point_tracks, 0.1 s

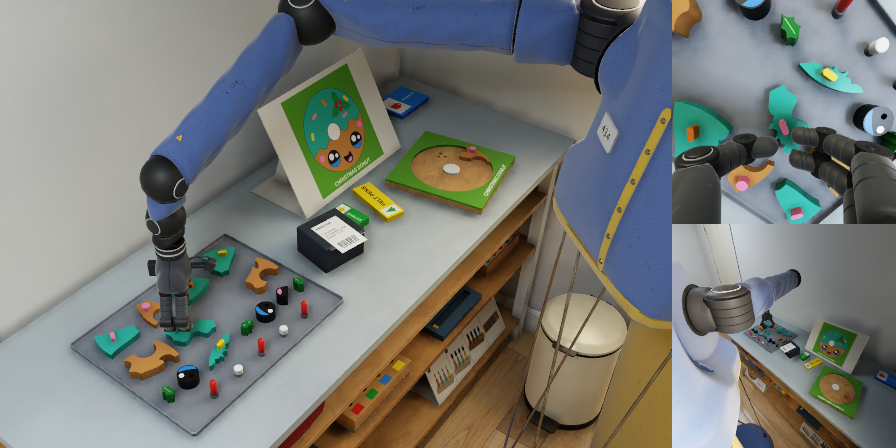R -326 197 1707, -1 80 60, 2 60 -80, 13, tips 0 -18 159, 15 17 160, -15 17 160. Camera 1276, 1 -78 -63
0: (173.7, 273.4, 1.635)
1: (181.0, 311.3, 1.720)
2: (179.0, 322.2, 1.694)
3: (0.000, -0.018, 0.159)
4: (0.015, 0.017, 0.160)
5: (-0.015, 0.017, 0.160)

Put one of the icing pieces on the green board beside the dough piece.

0: (175.1, 273.5, 1.636)
1: (182.4, 311.3, 1.721)
2: (180.3, 322.2, 1.695)
5: (-0.015, 0.017, 0.161)
